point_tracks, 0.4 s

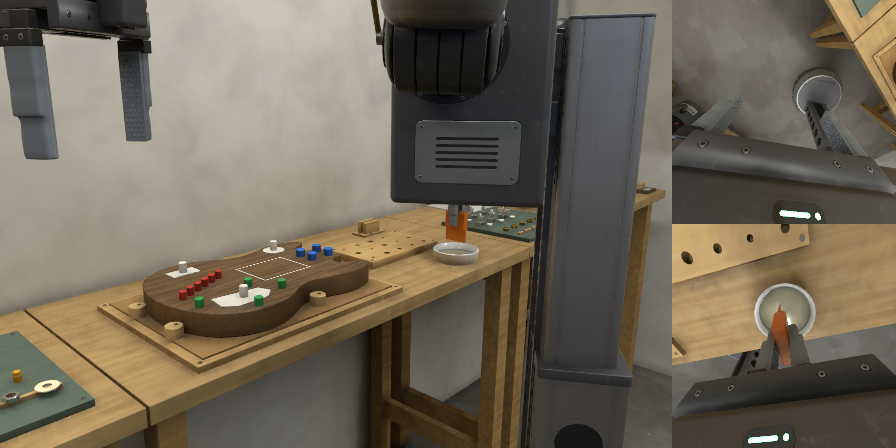R 295 -10 1442, 1 97 24, 71 -18 68, 15. L -187 -70 455, 1 97 24, 23 -24 94, 110. Base. Camera 443, -1 -97 -24
0: (457.2, 170.4, 1.413)
1: (451.1, 220.2, 1.430)
2: (459.2, 217.7, 1.454)
10: (75.7, -34.2, 0.427)
11: (139.8, 125.7, 0.517)
12: (33.9, 141.4, 0.394)
base: (0.000, 0.000, 0.000)

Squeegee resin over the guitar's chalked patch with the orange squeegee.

0: (457.4, 183.6, 1.421)
1: (452.3, 232.6, 1.441)
2: (458.7, 230.5, 1.459)
10: (75.7, -34.1, 0.427)
11: (139.7, 125.7, 0.517)
12: (33.8, 141.3, 0.394)
